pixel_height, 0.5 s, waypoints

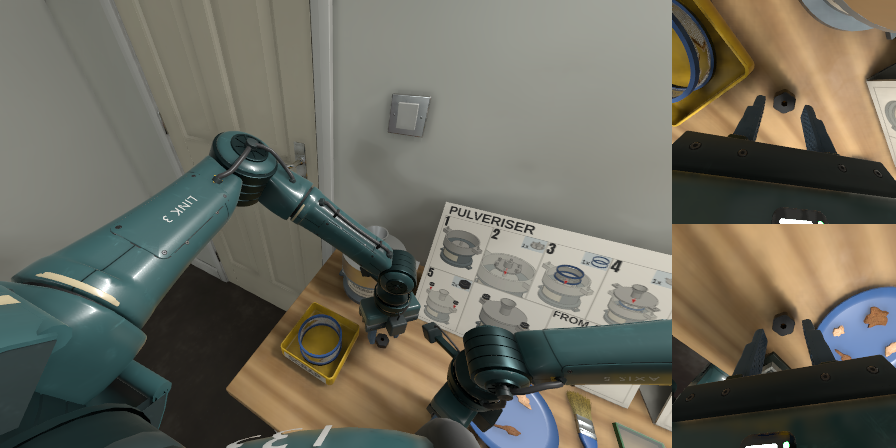R 195 522 138, -1 100 0, 80 1 60, 46. L 107 524 282, 0 100 0, 97 0 24, 46. Base. Camera 564, 0 60 80, 100 0 0

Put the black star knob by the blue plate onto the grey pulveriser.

R441416020500500500500 L381339018500500500500 B500500500
